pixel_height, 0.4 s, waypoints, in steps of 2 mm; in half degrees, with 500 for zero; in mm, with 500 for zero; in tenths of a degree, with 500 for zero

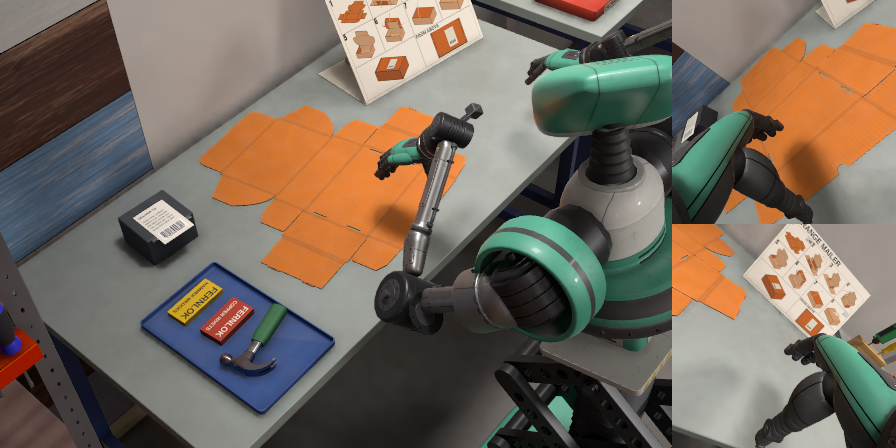R 409 1242 1639, -11 98 17, -70 -19 69, 96, tips 15 -12 123, 21 106 124, 4 106 125, -13 107 122, -28 104 102. L 79 1240 1362, 0 100 0, 75 0 -66, 96, tips 15 12 123, 21 -106 124, 4 -106 125, -13 -107 122, -28 -104 102. Base. Camera 2140, -5 70 71, 100 6 0

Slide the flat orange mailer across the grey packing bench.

R524098441501501501500 L411180450 B500500500
